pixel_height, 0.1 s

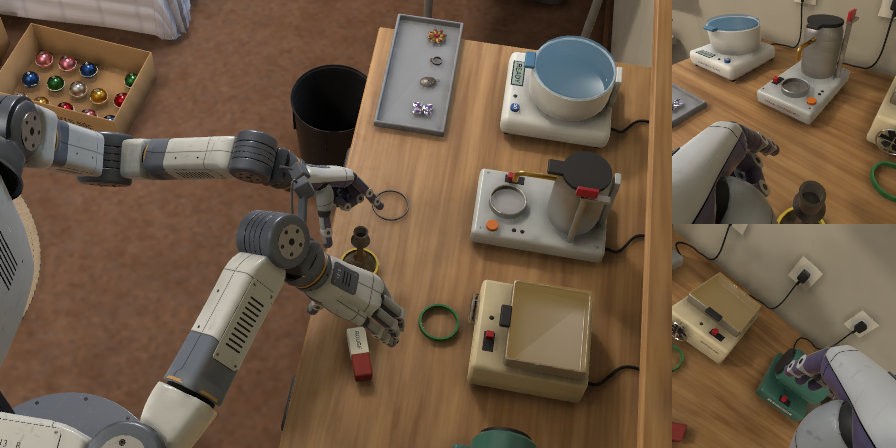R 32 1272 670, 0 100 0, 99 0 -17, 96, tips 15 -12 123, 21 106 124, 4 106 125, -13 107 122, -28 104 102. L 37 1466 951, 40 79 -46, -76 0 -65, 72, tips 15 12 123, 15 -105 124, 6 -43 74, -10 -40 66, -22 -39 59. Base. Camera 1587, 0 84 54, 100 0 0

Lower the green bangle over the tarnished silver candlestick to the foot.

R354314316 L369221155500496500500t500500500i501500500m500500500r500500499l500500501 B500500500
